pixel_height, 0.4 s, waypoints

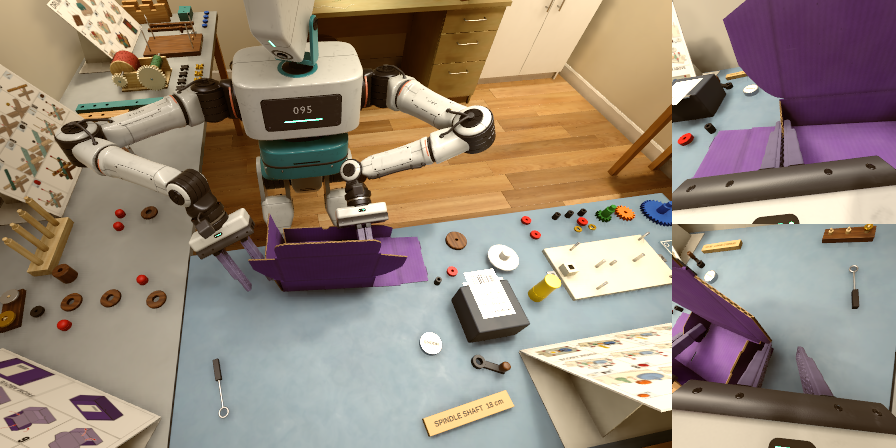R -178 697 347, 43 83 -36, -89 32 -33, 46. L 94 737 395, 16 48 -86, -98 1 -18, 2. Base. Camera 771, 1 81 59, 100 -1 0

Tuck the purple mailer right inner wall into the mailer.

R226287062554498479514 L368270026502502501498 B500500500
